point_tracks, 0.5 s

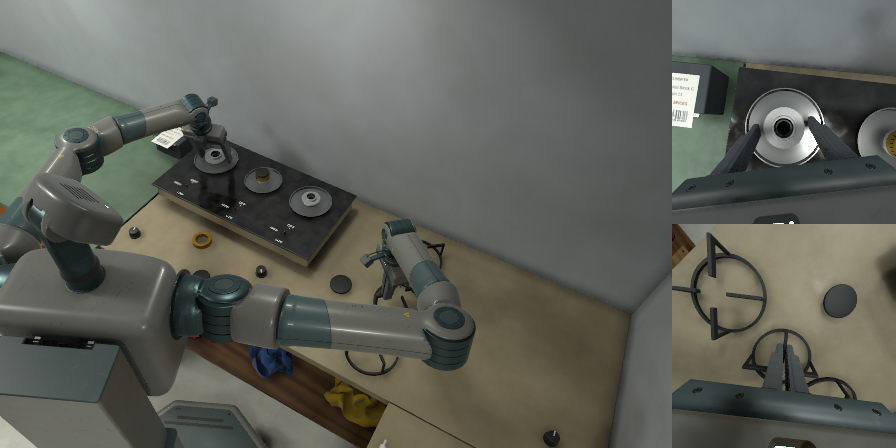R 144 197 1428, -4 66 75, -28 -72 63, 5. L -410 -231 1718, 3 41 91, 97 21 -13, 88. Base. Camera 2116, 4 -66 -75
0: (391.0, 267.1, 1.338)
1: (387.3, 296.1, 1.420)
2: (384.3, 288.9, 1.436)
10: (205.2, 135.0, 1.608)
11: (229.6, 158.1, 1.711)
12: (199.7, 152.1, 1.725)
base: (0.000, 0.000, 0.000)

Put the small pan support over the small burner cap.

0: (391.0, 261.5, 1.324)
1: (386.9, 290.4, 1.407)
2: (384.5, 284.7, 1.420)
10: (204.4, 130.8, 1.590)
11: (229.1, 154.5, 1.692)
12: (198.9, 148.4, 1.706)
